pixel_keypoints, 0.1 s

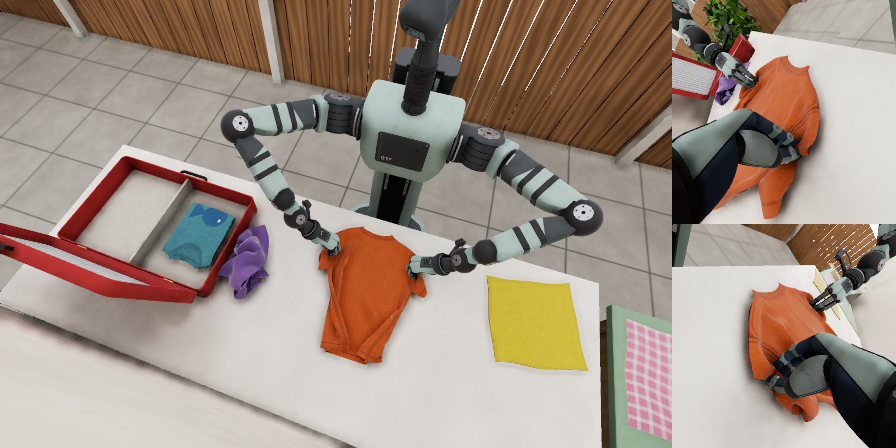R -20 78 1178, 1 49 87, 96 24 -15, 9, tips 13 28 105, 17 49 105, 3 48 104, -11 46 103. L 260 151 1136, 0 49 87, 96 25 -13, 0, tips 13 -31 106, 20 -42 106, 4 -43 104, -11 -38 103. Base. Camera 1082, 0 -48 -87

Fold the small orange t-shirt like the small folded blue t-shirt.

R492509501491533500496535501t500505500i500496501m500496501r500494499 L587546502584570502575567503t503472487i496514494m501506498r500499500 B500500500
